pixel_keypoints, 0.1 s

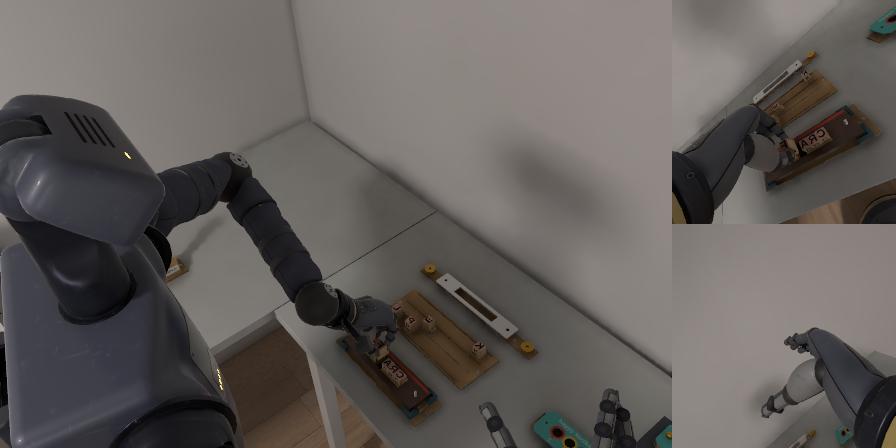R 212 184 618, 8 -70 71, 95 -16 -28, 96, tips 15 -12 123, 21 106 124, 4 106 125, -13 107 122, -28 104 102. L 85 235 1193, 12 74 67, -81 46 -36, 5, tips 15 -33 124, 15 -63 125, 7 -43 68, -10 -41 60, -22 -40 55. Camera 1878, -12 -73 -67

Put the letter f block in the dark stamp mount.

R732906500 L538622499540686501547677499t500495499i500504499m500500500r500500500l500501500
